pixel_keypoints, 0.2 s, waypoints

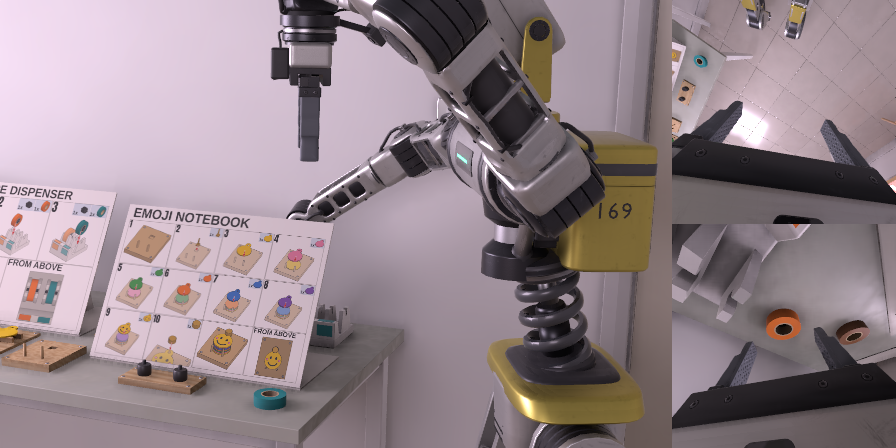R -125 157 2171, -31 80 51, -77 11 -63, 81. L -34 -95 1265, -2 98 20, 6 20 -98, 110. Base. Camera 1400, 2 -98 -20

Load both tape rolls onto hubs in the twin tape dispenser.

R452551502456614502416627503 B500500500
